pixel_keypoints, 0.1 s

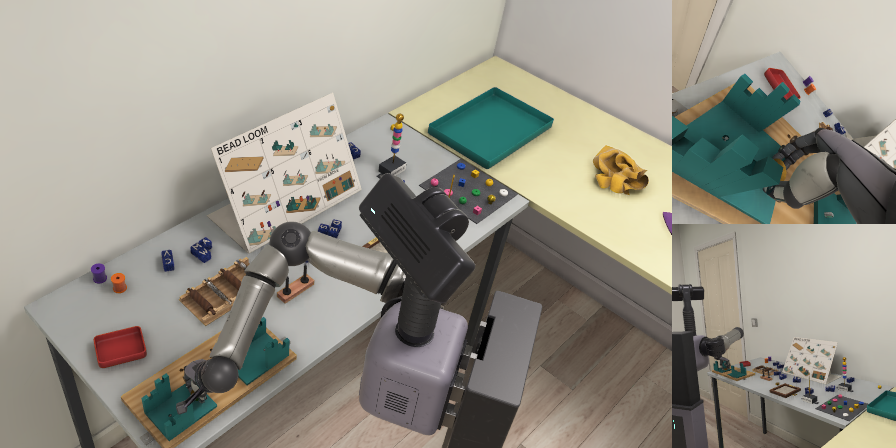R -298 364 1594, -7 73 68, -54 -60 59, 20, tips 11 22 104, 20 55 105, 5 55 105, -8 36 47. Base. Camera 2210, 7 -73 -68

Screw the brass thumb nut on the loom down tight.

R358700499364756502359744497t503509498i499495499m500497499r500500500 B500500500
